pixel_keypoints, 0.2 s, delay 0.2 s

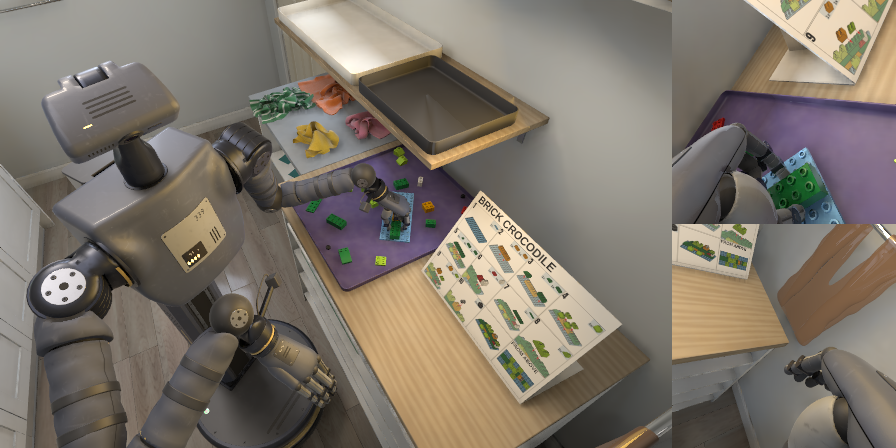R -61 301 777, 7 67 74, 91 25 -32, 96, tips 15 -12 123, 21 106 124, 4 106 125, -13 107 122, -28 104 102. L 193 11 1243, 7 67 74, -98 -9 18, 15, tips 15 -25 124, 16 -65 125, 7 -45 63, -10 -42 56, -22 -42 51. Base. Camera 976, -7 -67 -74

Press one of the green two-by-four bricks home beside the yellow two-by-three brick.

R460683500 L560467504555506503562507505t505462484i506536482m500500500r500500500l501501500
